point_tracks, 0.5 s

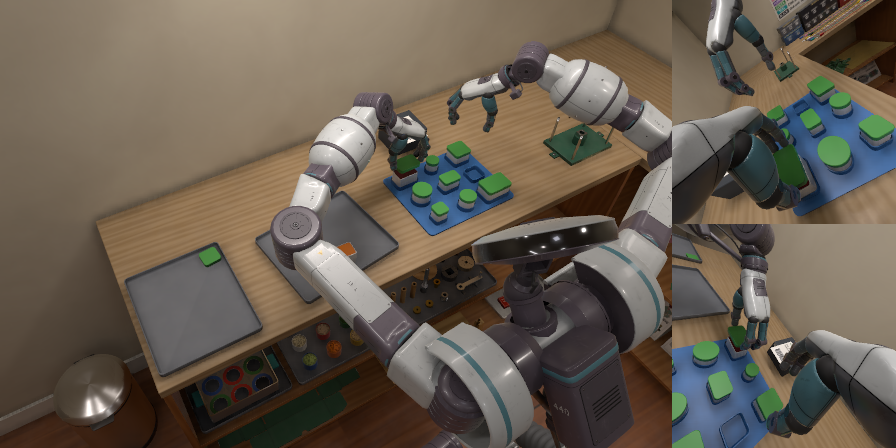R 398 -302 1644, 2 65 76, -88 -34 32, 76, tips 21 10 153, 34 106 154, 9 106 154. L 211 -193 1668, 1 66 75, -87 38 -32, 69, tips 21 -13 153, 34 -103 155, 9 -103 154. Base. Camera 1248, -1 -65 -76
0: (477.0, 86.5, 1.553)
1: (485.6, 125.4, 1.629)
2: (454.3, 116.0, 1.659)
3: (0.021, 0.010, 0.153)
4: (0.034, 0.106, 0.154)
5: (0.009, 0.106, 0.154)
10: (409.2, 127.0, 1.577)
11: (393.1, 163.7, 1.653)
12: (417.7, 153.4, 1.682)
13: (0.021, -0.013, 0.153)
14: (0.034, -0.103, 0.155)
15: (0.009, -0.103, 0.154)
base: (0.000, 0.000, 0.000)

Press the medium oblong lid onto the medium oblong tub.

0: (476.9, 86.6, 1.552)
1: (485.4, 125.4, 1.628)
2: (454.2, 116.1, 1.658)
3: (0.022, 0.009, 0.153)
10: (409.1, 130.0, 1.583)
11: (395.0, 165.4, 1.663)
12: (415.6, 156.6, 1.687)
13: (0.021, -0.018, 0.153)
14: (0.034, -0.100, 0.155)
15: (0.009, -0.102, 0.154)
